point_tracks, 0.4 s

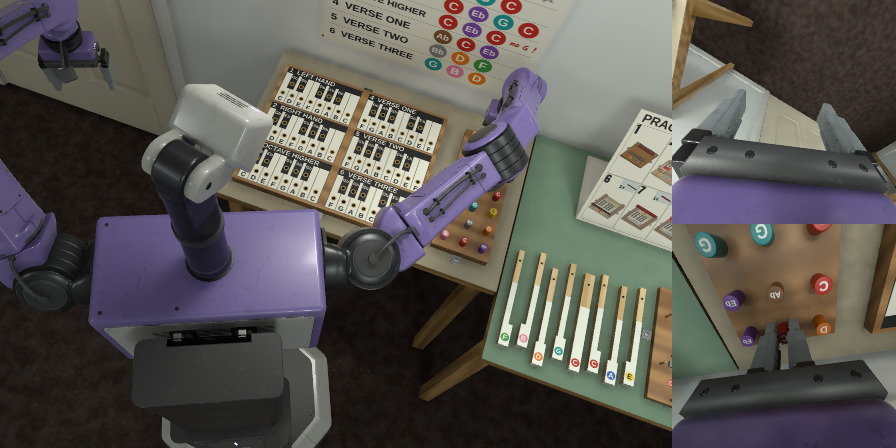R 390 -208 1494, -8 40 91, -94 -33 6, 15. L -508 -289 1219, -8 40 91, -99 4 -11, 94. Base. Camera 1290, 8 -40 -91
0: (509.2, 111.7, 1.384)
1: (499.2, 141.5, 1.493)
2: (485.6, 136.8, 1.495)
10: (64.5, 40.2, 1.110)
11: (54.5, 80.9, 1.213)
12: (113.0, 80.1, 1.225)
base: (0.000, 0.000, 0.000)

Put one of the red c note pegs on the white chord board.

0: (493.8, 93.9, 1.343)
1: (483.5, 125.5, 1.451)
2: (472.0, 121.6, 1.453)
10: (64.3, 40.3, 1.110)
11: (54.3, 81.0, 1.213)
12: (112.8, 80.1, 1.225)
